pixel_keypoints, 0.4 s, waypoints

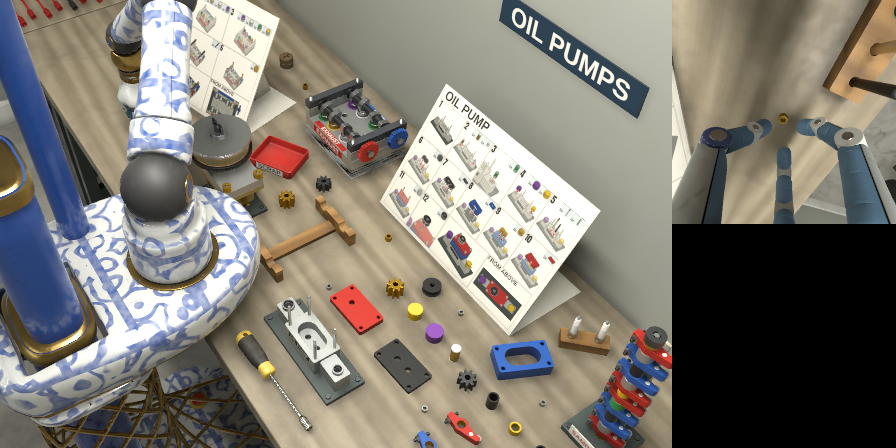R -435 -220 1775, 1 67 74, -89 34 -30, 34, tips 0 -25 147, 22 12 146, -22 13 147. Base. Camera 1236, 1 -67 -74

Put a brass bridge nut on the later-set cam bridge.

R304310514323365513306376513t500505499i495497499m505497499 B500500500
